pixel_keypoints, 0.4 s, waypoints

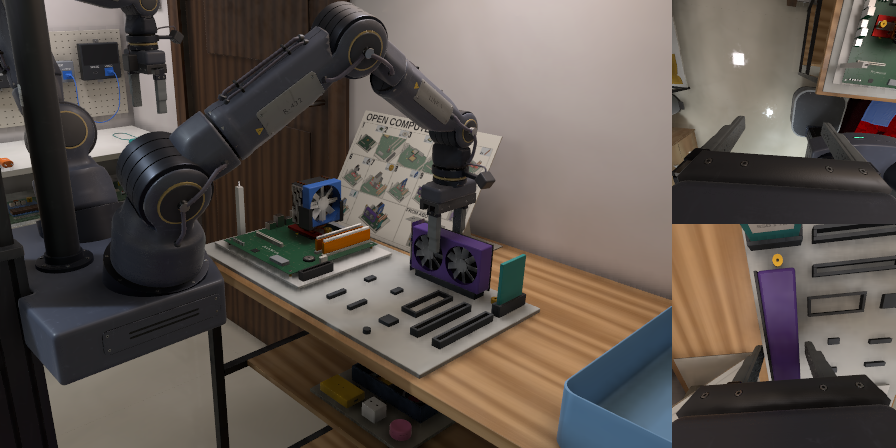R 214 34 1244, 0 94 34, -76 22 -62, 58. L -424 -271 1447, 0 94 34, 67 26 -70, 110. Base. Camera 1315, 0 -94 -34

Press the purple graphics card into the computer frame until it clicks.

R612436500611523486605526515 L308239500 B500500500
